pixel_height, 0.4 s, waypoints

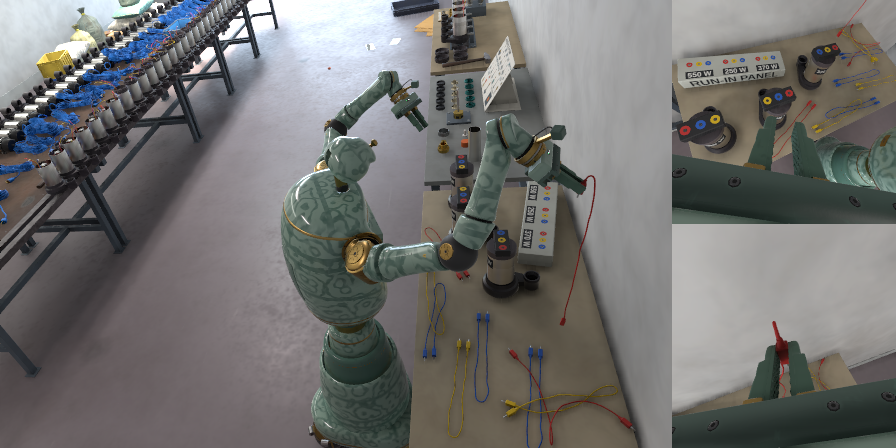R 429 740 980, 74 62 -26, -33 0 -94, 12. L 163 950 1747, 50 72 -49, -70 -1 -72, 19. Base. Camera 1428, -10 61 79, 99 17 0

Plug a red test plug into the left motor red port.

R578185688500500500488 L421125478 B500500500
